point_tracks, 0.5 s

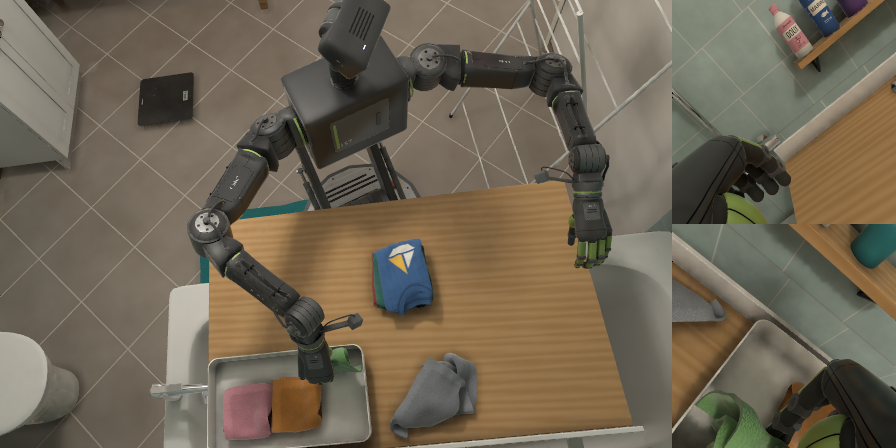R -20 327 1228, 10 20 97, 10 97 -21, 3, tips 13 32 125, 22 49 125, 9 52 126, -13 47 121, -28 49 109. L 571 67 1244, 11 71 70, 2 -70 71, 56, tips 15 -11 125, 21 -82 125, 4 -83 126, -12 -82 121, -27 -85 109. Base. Camera 2248, -11 -37 -92
0: (320.2, 365.7, 1.111)
1: (326.2, 357.3, 1.231)
2: (327.1, 367.4, 1.226)
3: (0.013, 0.032, 0.125)
4: (0.022, 0.049, 0.125)
5: (0.009, 0.052, 0.126)
6: (-0.013, 0.047, 0.121)
7: (-0.028, 0.049, 0.109)
10: (586.6, 214.7, 1.160)
11: (570.4, 239.3, 1.271)
12: (580.1, 263.1, 1.217)
13: (0.015, -0.011, 0.125)
14: (0.021, -0.082, 0.125)
15: (0.004, -0.083, 0.126)
16: (-0.012, -0.082, 0.121)
17: (-0.027, -0.085, 0.109)
base: (0.000, 0.000, 0.000)

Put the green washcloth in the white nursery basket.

0: (322.8, 369.8, 1.129)
1: (328.2, 360.0, 1.248)
2: (329.0, 368.6, 1.245)
3: (0.021, 0.074, 0.104)
4: (0.018, 0.027, 0.114)
5: (0.005, 0.039, 0.119)
6: (-0.012, 0.042, 0.119)
10: (586.6, 214.8, 1.160)
11: (570.4, 239.4, 1.271)
12: (580.1, 263.1, 1.217)
16: (-0.012, -0.083, 0.121)
